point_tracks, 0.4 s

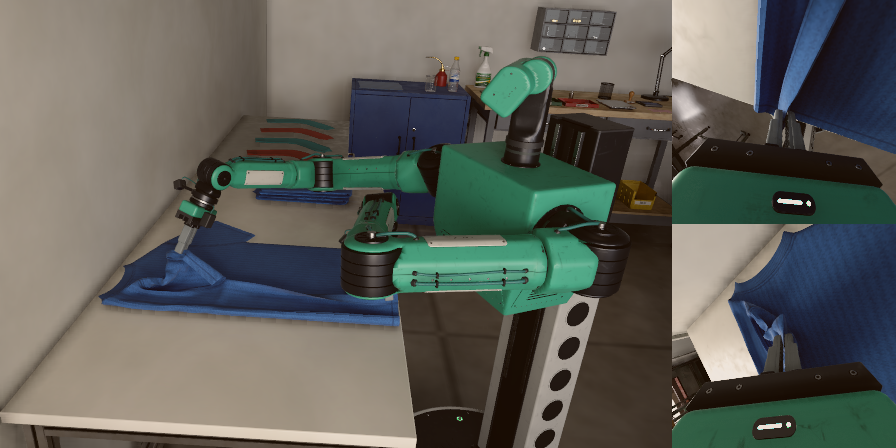R -393 62 1408, -42 91 3, 24 8 97, 4. L 125 168 1322, 10 99 13, 1 -14 99, 6. Base. Camera 731, 5 -91 -40
0: (199.9, 204.6, 1.404)
1: (178.0, 247.3, 1.396)
2: (182.8, 247.6, 1.420)
10: (382.9, 244.2, 1.306)
11: (387.0, 292.1, 1.335)
12: (387.9, 294.9, 1.309)
base: (0.000, 0.000, 0.000)

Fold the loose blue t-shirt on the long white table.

0: (201.5, 215.9, 1.428)
1: (179.2, 257.8, 1.418)
2: (185.0, 258.4, 1.443)
10: (381.4, 248.3, 1.318)
11: (386.2, 296.0, 1.344)
12: (387.1, 298.8, 1.318)
